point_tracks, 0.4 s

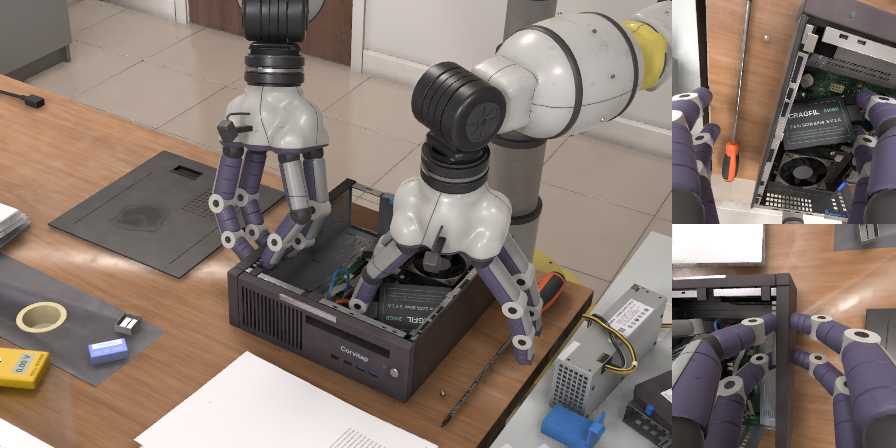R -93 37 1487, -3 98 20, -84 -13 52, 10, tips 29 -18 233, 29 18 232, -29 20 233, -29 -7 233. L 150 130 1416, 2 80 60, -94 -19 27, 202, tips 29 116 234, 29 -115 234, -29 -116 235, -29 116 235. Camera 930, 2 -84 -55
0: (271.8, 166.0, 1.462)
1: (278.9, 249.9, 1.479)
2: (261.9, 246.8, 1.495)
3: (0.029, -0.018, 0.233)
4: (0.029, 0.018, 0.232)
5: (-0.029, 0.020, 0.233)
6: (-0.029, -0.007, 0.233)
10: (448.5, 249.0, 1.344)
11: (367.5, 300.7, 1.447)
12: (524.5, 334.6, 1.386)
13: (0.029, 0.116, 0.234)
14: (0.029, -0.115, 0.234)
15: (-0.029, -0.116, 0.235)
16: (-0.029, 0.116, 0.235)

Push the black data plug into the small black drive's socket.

0: (271.0, 164.5, 1.462)
1: (276.1, 248.0, 1.479)
2: (264.9, 246.2, 1.490)
3: (0.029, 0.017, 0.214)
4: (0.030, -0.020, 0.213)
5: (-0.028, -0.016, 0.215)
6: (-0.028, 0.017, 0.221)
10: (447.3, 248.3, 1.343)
11: (366.5, 300.0, 1.446)
12: (523.3, 334.0, 1.385)
13: (0.029, 0.114, 0.235)
14: (0.029, -0.115, 0.235)
